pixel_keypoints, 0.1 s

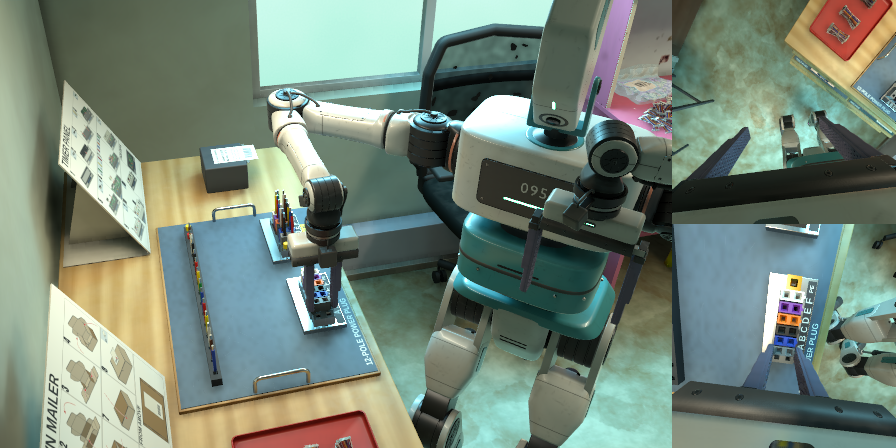R -28 157 1455, -2 82 58, 96 -13 23, 37. L 356 111 1099, -2 81 58, -86 -31 40, 128. Base. Camera 1035, 2 -81 -58

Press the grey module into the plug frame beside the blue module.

R486543499480615502490612496 L749513500 B500500500
